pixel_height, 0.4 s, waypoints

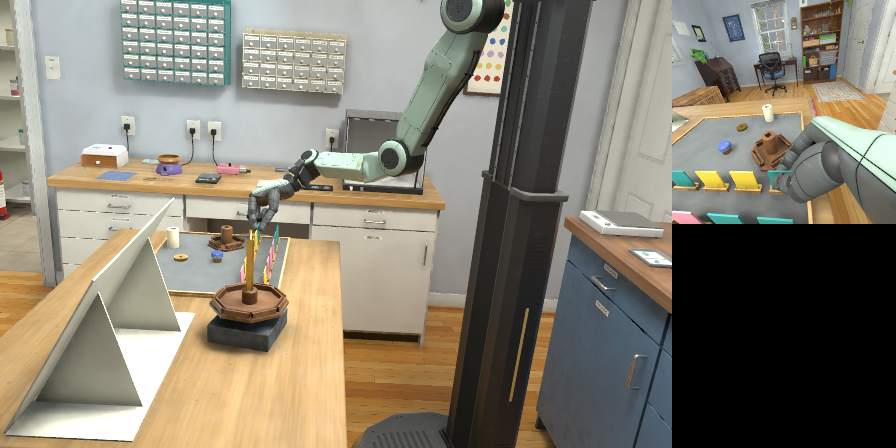R -193 544 1600, -8 75 -66, -98 6 19, 0, tips 20 48 148, 23 65 150, 8 52 86, -13 48 76. Base. Camera 601, 2 31 95, 100 -6 0

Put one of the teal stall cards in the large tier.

R254218082500500499500t501509497i501492497m500500493r500501495 B500500500
